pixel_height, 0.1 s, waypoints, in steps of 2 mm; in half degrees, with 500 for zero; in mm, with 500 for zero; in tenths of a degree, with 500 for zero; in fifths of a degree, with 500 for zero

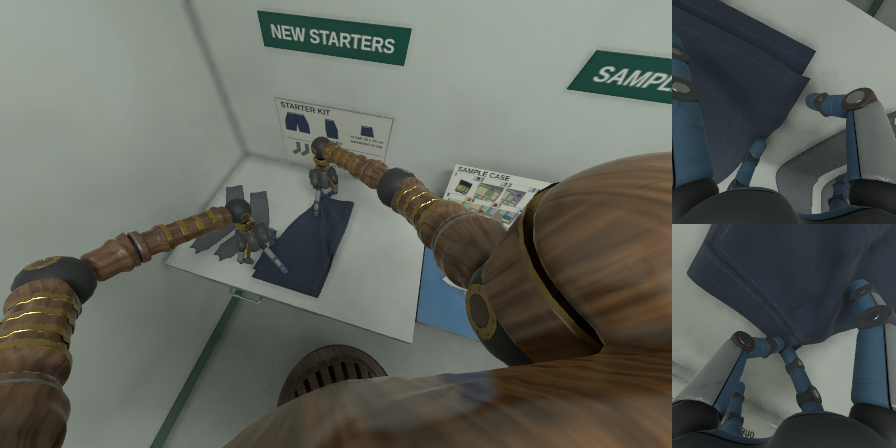R -55 907 770, 0 100 0, -95 0 30, 0, tips 0 -13 177, 116 0 177, 0 5 180, -116 0 177. L -309 911 468, 1 100 0, -63 1 -77, 89, tips 0 54 179, 146 0 157, 0 -55 179, -146 0 157. Base. Head -22 56. Camera 1738, 0 83 55, 100 0 0

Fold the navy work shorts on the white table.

R323195416499499500500t500525482i500500500m500457463r499500500 L260251413500500501501t500499500i500500500m500500500r500500500
